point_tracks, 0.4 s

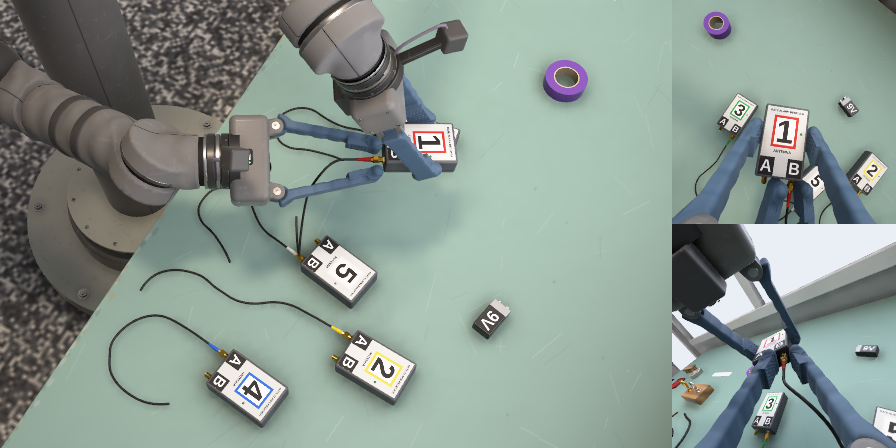R 39 -75 1051, 100 -2 10, 3 99 -12, 16. L 100 -95 1054, 42 38 83, 5 90 -44, 53. Camera 1081, 1 -44 -90
0: (265.6, 159.8, 1.040)
1: (368.4, 143.5, 1.053)
2: (369.4, 173.7, 1.049)
10: (382.1, 90.4, 0.955)
11: (423.5, 169.2, 1.038)
12: (418.0, 115.1, 1.070)

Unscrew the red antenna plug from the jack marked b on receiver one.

0: (265.8, 159.0, 1.039)
1: (370.7, 148.2, 1.037)
2: (367.6, 169.1, 1.065)
10: (382.0, 90.4, 0.955)
11: (423.0, 165.6, 1.040)
12: (418.3, 118.6, 1.068)
